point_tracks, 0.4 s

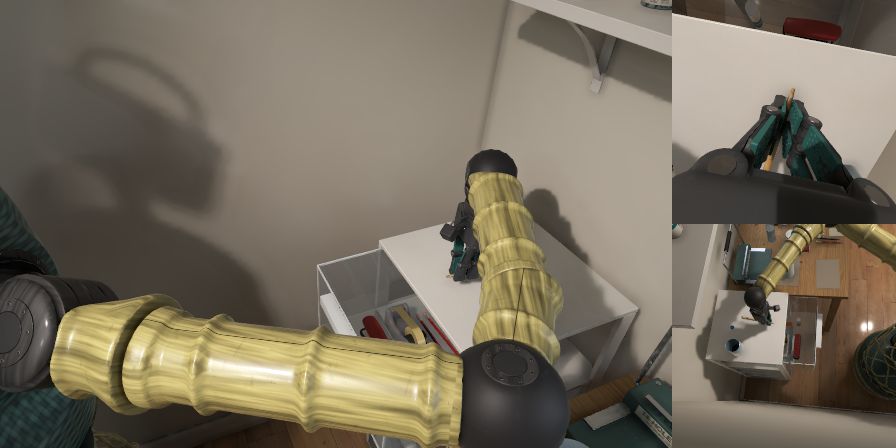R 263 93 1004, -4 78 62, -23 -61 76, 8. Camera 1605, 0 -80 -60
0: (476.2, 222.5, 0.929)
1: (466.6, 273.2, 0.993)
2: (460.7, 263.8, 1.014)

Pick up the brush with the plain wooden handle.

0: (477.4, 223.5, 0.930)
1: (466.8, 272.8, 0.996)
2: (462.5, 266.0, 1.012)
